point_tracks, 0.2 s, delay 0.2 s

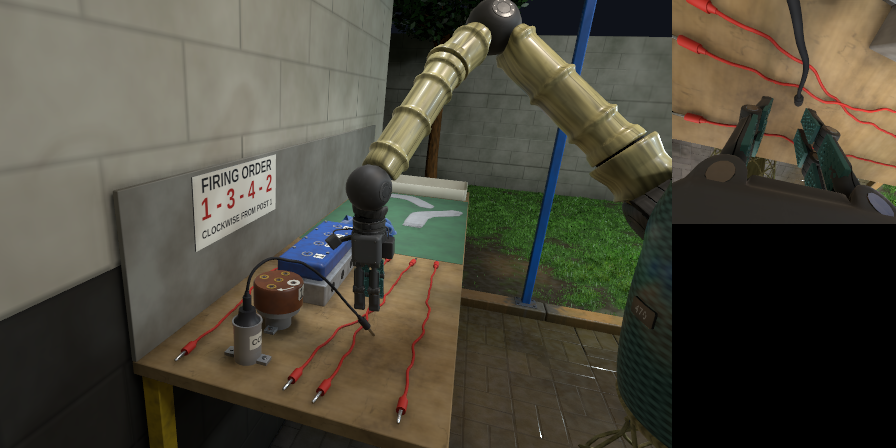R 69 148 857, 3 93 35, 26 -35 90, 40. Camera 520, 5 -95 -31
0: (368.1, 241.1, 0.814)
1: (365.5, 301.9, 0.830)
2: (371.0, 287.2, 0.884)

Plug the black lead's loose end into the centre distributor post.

0: (385.6, 244.6, 0.861)
1: (389.4, 302.4, 0.873)
2: (382.6, 288.7, 0.929)
